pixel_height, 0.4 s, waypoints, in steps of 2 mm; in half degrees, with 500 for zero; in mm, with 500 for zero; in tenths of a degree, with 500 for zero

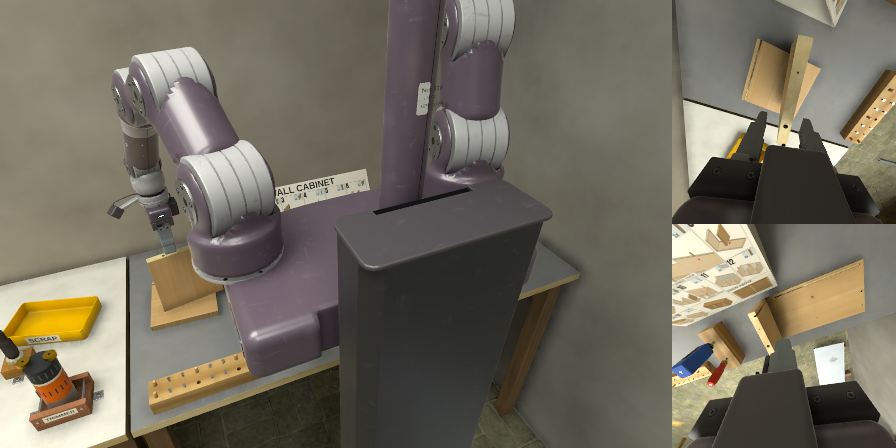R 158 536 947, 0 100 -1, 98 0 19, 0. L -436 636 841, -1 100 0, 52 1 -86, 48. Base. Camera 1659, -1 57 82, 100 2 0

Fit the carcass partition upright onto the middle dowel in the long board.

R399183561 L174265474500500499500 B500500500
